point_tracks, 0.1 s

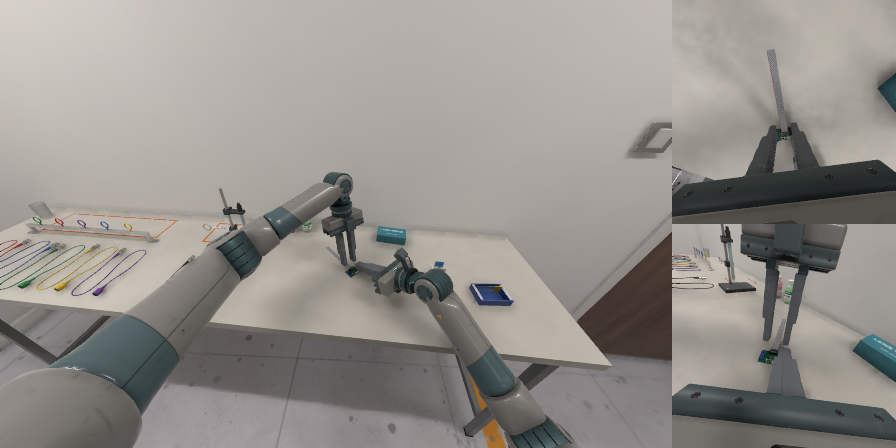R 81 142 750, -60 -4 80, 75 -38 54, 0. L 42 120 757, 14 91 40, 81 -34 48, 26. Camera 1365, 0 -82 -57
0: (387.4, 273.2, 0.653)
1: (357.2, 266.7, 0.744)
2: (361.3, 263.9, 0.755)
10: (342.9, 226.5, 0.709)
11: (352.7, 255.7, 0.768)
12: (342.0, 261.3, 0.746)

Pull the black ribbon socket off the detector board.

0: (387.2, 275.1, 0.658)
1: (357.2, 268.5, 0.749)
2: (361.4, 265.5, 0.760)
10: (343.5, 229.3, 0.711)
11: (353.2, 258.2, 0.770)
12: (342.6, 263.9, 0.748)
